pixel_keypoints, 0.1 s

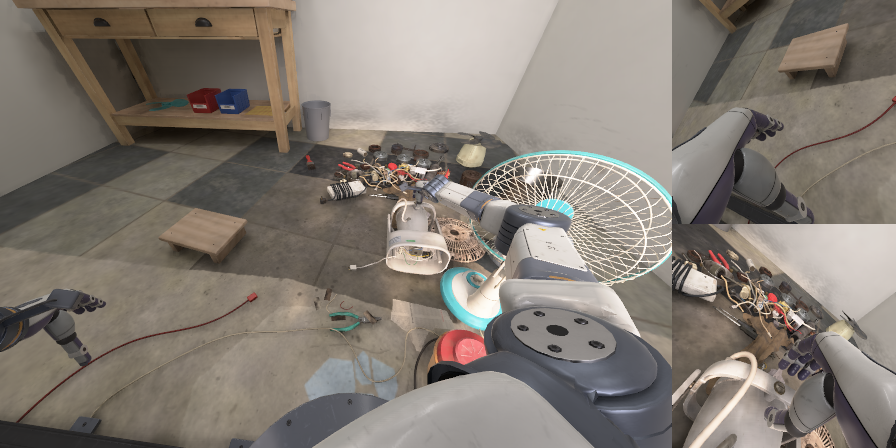R 338 -96 946, 4 55 84, 16 -83 54, 49, tips 14 15 124, 21 79 125, 4 79 125, -12 79 122, -27 82 109. L -475 203 433, 0 74 67, 50 58 -64, 96, tips 15 12 123, 21 -106 124, 4 -106 125, -13 -107 122, -28 -104 102. Base. Head -30 42. Camera 772, 0 -74 -67

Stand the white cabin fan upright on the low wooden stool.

R586440518578476520577461512t501505500i500495500m500496500r500495500l500496500 B500500500 E501500
